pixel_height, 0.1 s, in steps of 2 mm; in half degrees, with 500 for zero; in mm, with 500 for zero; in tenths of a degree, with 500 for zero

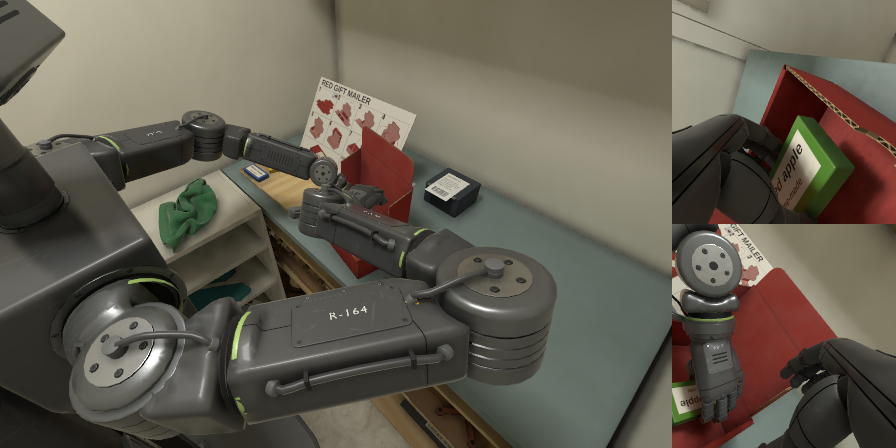R 32 486 521, 24 94 26, 44 -34 83, 66, tips 13 0 104, 18 79 105, 3 78 106, -11 79 102, -23 80 90. L 48 643 624, 38 90 21, -48 0 87, 53, tips 13 -6 105, 18 -71 106, 3 -72 105, -11 -67 102, -23 -68 92. Base. Camera 1488, -4 70 72, 100 6 0

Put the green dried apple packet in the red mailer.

R363215501t500500500i500501500m500500500r500500500l500500500 L366241403500501500485t500488500i500507500m500504499r500502500l500500500 B500500500
